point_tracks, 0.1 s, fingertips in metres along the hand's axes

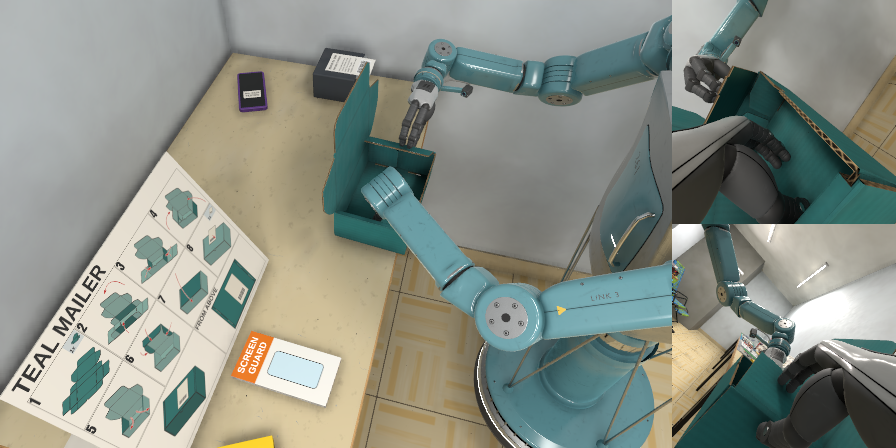R 162 -177 1097, -28 94 20, -30 11 -95, 51, tips 15 14 124, 21 80 126, 4 79 125. L 91 -28 1076, -24 50 83, -35 76 -55, 50, tips 15 -14 124, 21 -79 125, 4 -80 125. Base. Camera 1630, 0 -62 -79
0: (427.8, 85.8, 1.073)
1: (412.6, 141.7, 1.130)
2: (407.3, 140.2, 1.064)
3 thumb: (0.015, 0.014, 0.124)
4 index: (0.021, 0.080, 0.126)
5 middle: (0.004, 0.079, 0.125)
10: (397.0, 177.4, 0.976)
11: (372.8, 222.5, 1.057)
12: (382.8, 198.0, 1.095)
13 thumb: (0.015, -0.014, 0.124)
14 index: (0.021, -0.079, 0.125)
15 middle: (0.004, -0.080, 0.125)
base: (0.000, 0.000, 0.000)

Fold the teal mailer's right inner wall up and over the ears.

0: (423.3, 89.5, 1.056)
1: (411.5, 142.6, 1.132)
2: (404.9, 147.8, 1.069)
4 index: (0.021, 0.081, 0.126)
10: (396.3, 180.7, 0.982)
11: (372.8, 225.1, 1.063)
12: (382.6, 200.9, 1.101)
13 thumb: (0.018, -0.016, 0.125)
14 index: (0.021, -0.081, 0.125)
